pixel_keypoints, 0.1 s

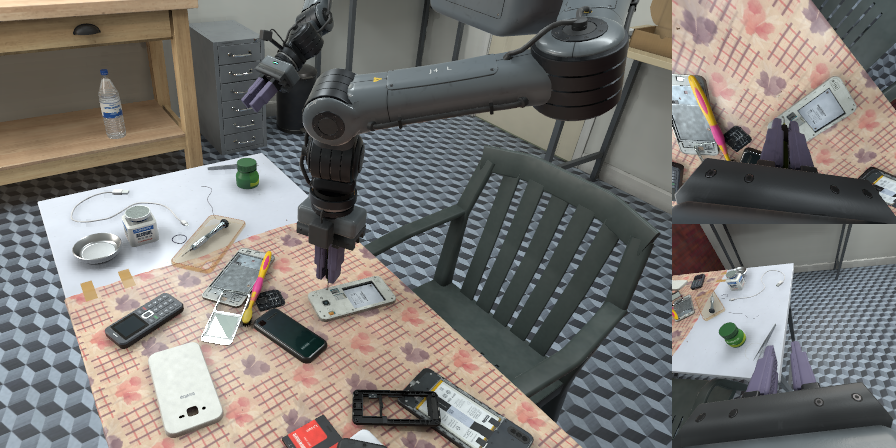R -201 -290 1229, -61 77 -17, -71 -43 56, 22. L -12 76 831, -5 83 56, 90 28 -33, 10. Base. Camera 579, 5 -83 -56

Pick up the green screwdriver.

R447264500421322500411314500 L495474500497571502486565498
